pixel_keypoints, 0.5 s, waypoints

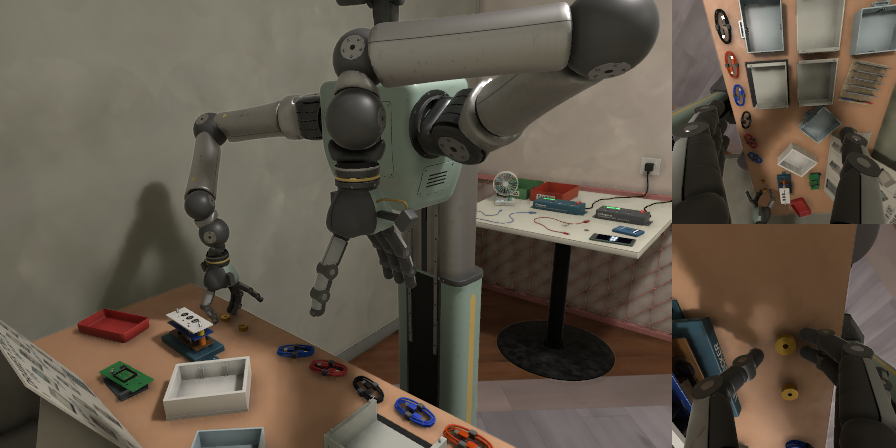R -299 243 1322, 5 95 32, 70 -26 67, 42, tips 0 -33 145, 23 26 147, 0 26 146, -23 101 130. L 36 90 686, 5 95 29, -79 22 -57, 126, tips 0 76 145, 23 -74 147, 0 -74 147, -23 -74 147. Base. Camera 645, -5 -95 -30

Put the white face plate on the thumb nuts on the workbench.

R383557493380624496397613492t500506500i500500500m500499500r500500500 L521471500482618500561573500 B500500500
